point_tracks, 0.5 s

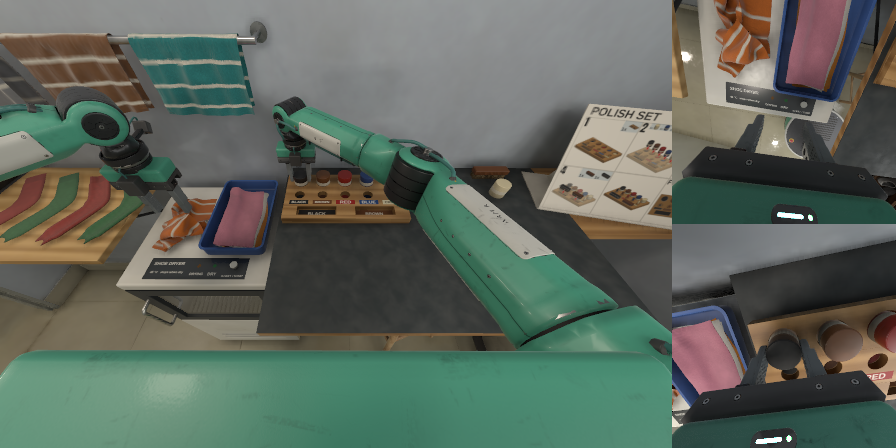R -118 -157 748, 0 61 79, 100 0 0, 45. L -379 -40 515, -1 61 79, 100 0 0, 58. Base. Head 0 52. Camera 1392, 0 -61 -79
0: (294.6, 144.0, 0.654)
1: (289.8, 176.0, 0.748)
2: (309.4, 176.1, 0.748)
10: (133.5, 162.6, 0.421)
11: (187.1, 205.8, 0.516)
12: (153.3, 205.6, 0.515)
base: (0.000, 0.000, 0.000)
head: (0.002, 0.906)

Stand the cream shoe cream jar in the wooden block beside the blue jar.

0: (294.5, 142.6, 0.650)
1: (287.9, 175.0, 0.745)
2: (311.3, 175.0, 0.745)
10: (133.6, 162.5, 0.421)
11: (187.2, 205.7, 0.516)
12: (153.4, 205.6, 0.515)
